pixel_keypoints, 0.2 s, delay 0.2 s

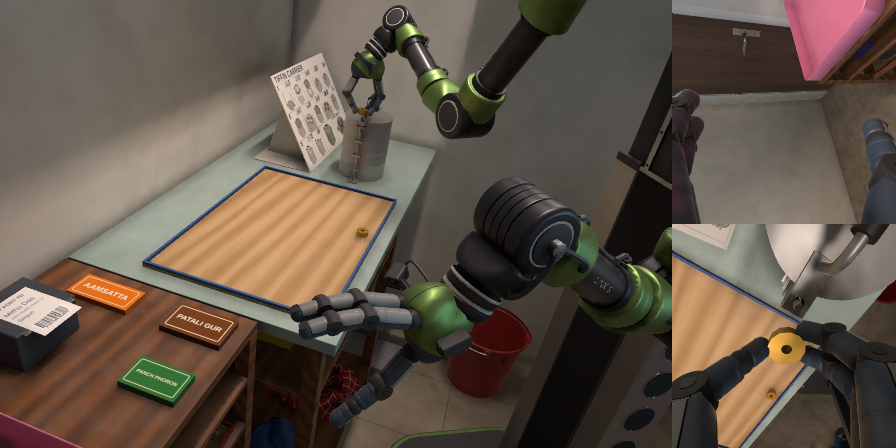R 71 -316 1445, -12 86 49, 95 -4 30, 20, tips 0 -19 144, 12 18 146, -12 19 146. L -7 140 504, -90 38 -20, 20 78 59, 126, tips 0 75 145, 12 -74 147, -12 -74 147. Base. Camera 663, 12 -86 -49

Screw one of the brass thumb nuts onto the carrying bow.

R535260508524326509532326506t500511496i500489496m500490497 L600640500 B500500500
